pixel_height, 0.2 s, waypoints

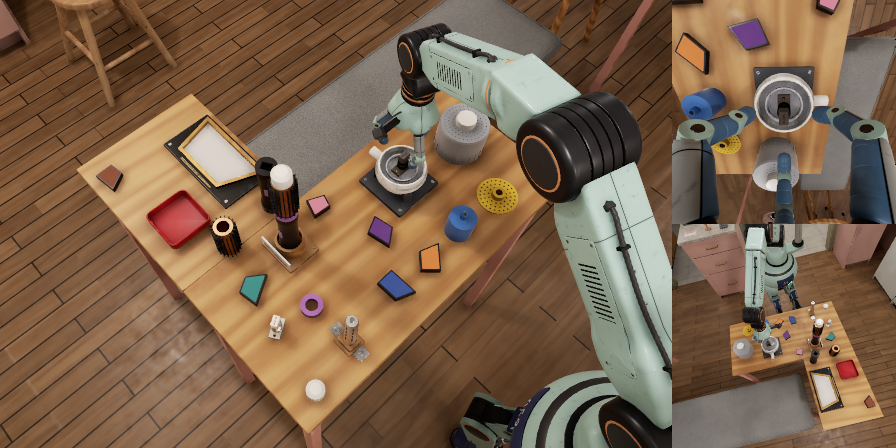R 154 937 657, 0 100 -1, -22 1 98, 72, tips 0 -44 146, 38 22 146, -38 22 146. Base. Camera 1084, 1 89 46, 100 -2 0

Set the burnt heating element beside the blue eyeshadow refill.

R406145144501498501501t500500500i501501500m499500500 B500500500
